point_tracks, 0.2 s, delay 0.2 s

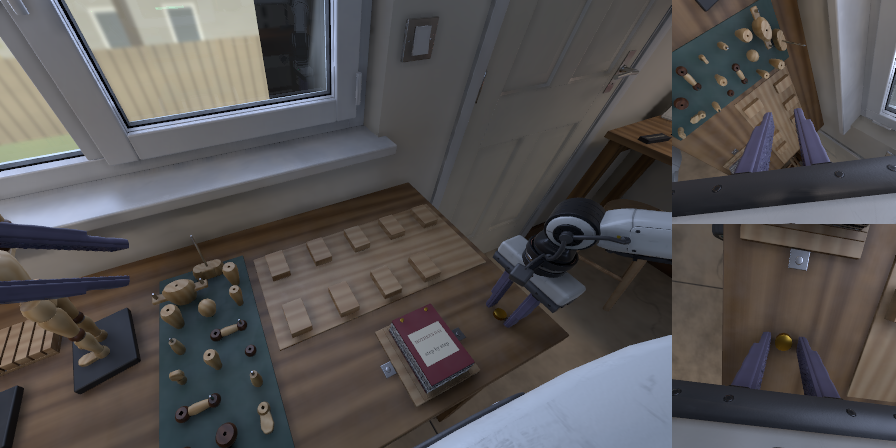R 350 183 593, 0 71 70, -41 -64 65, 38. L -248 44 310, 25 13 96, -15 -97 17, 30. Base. Camera 569, 0 -71 -70
0: (528.4, 277.2, 0.509)
1: (512.3, 322.0, 0.574)
2: (490.5, 298.8, 0.612)
10: (-66.3, 263.0, 0.195)
11: (109.7, 240.4, 0.314)
12: (110.0, 285.4, 0.306)
base: (0.000, 0.000, 0.000)

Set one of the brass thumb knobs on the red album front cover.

0: (527.1, 279.7, 0.514)
1: (506.1, 318.8, 0.587)
2: (493.5, 305.2, 0.609)
10: (-66.3, 263.0, 0.195)
11: (109.7, 240.3, 0.314)
12: (110.0, 285.4, 0.306)
